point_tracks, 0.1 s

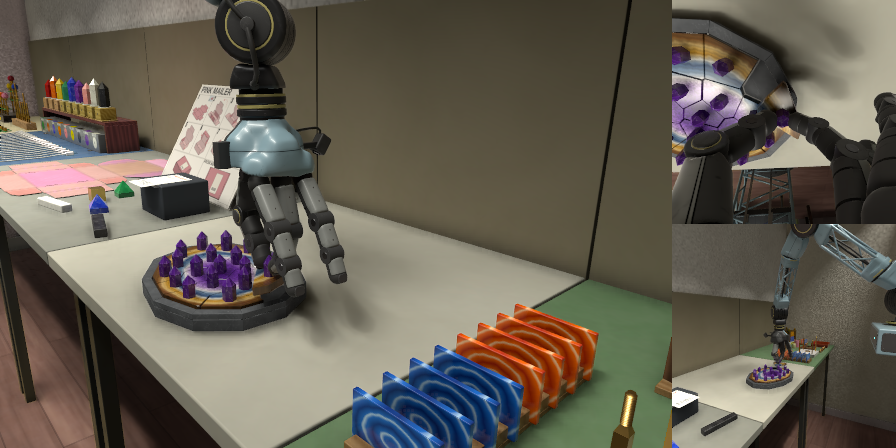R -86 41 683, 2 97 25, 62 18 -77, 10, tips 0 -19 175, 30 103 173, 0 14 177, -30 103 173. Base. Camera 1171, 1 -96 -29
0: (263.8, 162.6, 0.654)
1: (263.0, 252.5, 0.695)
2: (275.0, 257.7, 0.672)
3: (0.000, -0.019, 0.175)
4: (0.030, 0.103, 0.173)
5: (0.000, 0.014, 0.177)
6: (-0.030, 0.103, 0.173)
base: (0.000, 0.000, 0.000)

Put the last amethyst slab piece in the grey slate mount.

0: (267.7, 163.3, 0.678)
1: (268.0, 250.7, 0.715)
2: (277.4, 253.8, 0.702)
3: (0.000, -0.007, 0.170)
4: (0.030, 0.097, 0.175)
5: (0.000, -0.005, 0.168)
6: (-0.030, 0.099, 0.175)
